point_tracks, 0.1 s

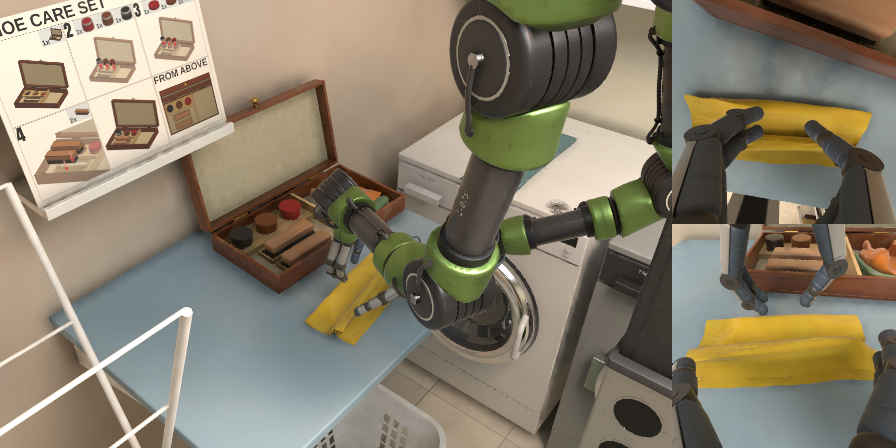R 89 118 1333, -69 19 70, 52 -54 66, 126, tips 0 -100 129, 12 98 132, -12 98 132. L 24 88 1366, -7 78 62, 53 -49 69, 45, tips 0 32 146, 12 -30 147, -12 -30 147. Base. Camera 1815, -1 -81 -59
0: (424.1, 272.3, 1.249)
1: (360.7, 302.3, 1.285)
2: (394.7, 259.8, 1.381)
3: (0.000, -0.100, 0.129)
4: (0.012, 0.098, 0.132)
5: (-0.012, 0.098, 0.132)
10: (351.1, 219.8, 1.293)
11: (354.0, 256.4, 1.389)
12: (338.1, 273.0, 1.344)
13: (0.000, 0.032, 0.146)
14: (0.012, -0.030, 0.147)
15: (-0.012, -0.030, 0.147)
base: (0.000, 0.000, 0.000)

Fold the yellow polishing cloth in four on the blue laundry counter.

0: (424.0, 272.3, 1.249)
1: (360.7, 302.3, 1.285)
2: (394.6, 259.8, 1.381)
3: (0.000, -0.103, 0.126)
4: (0.012, 0.103, 0.128)
5: (-0.012, 0.101, 0.129)
10: (351.1, 219.8, 1.293)
11: (354.0, 256.4, 1.389)
12: (338.1, 273.1, 1.344)
